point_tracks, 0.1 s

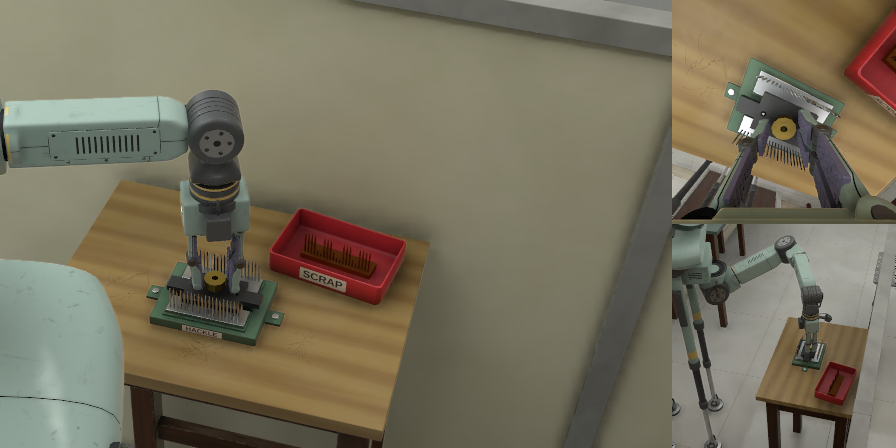R -165 69 1454, -7 76 64, 98 -8 20, 35. Base. Camera 1065, 7 -76 -65
0: (213.7, 205.4, 1.377)
1: (193.8, 275.1, 1.449)
2: (234.3, 271.4, 1.460)
base: (0.000, 0.000, 0.000)

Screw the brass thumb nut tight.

0: (213.8, 205.4, 1.377)
1: (193.8, 275.2, 1.449)
2: (234.3, 271.3, 1.460)
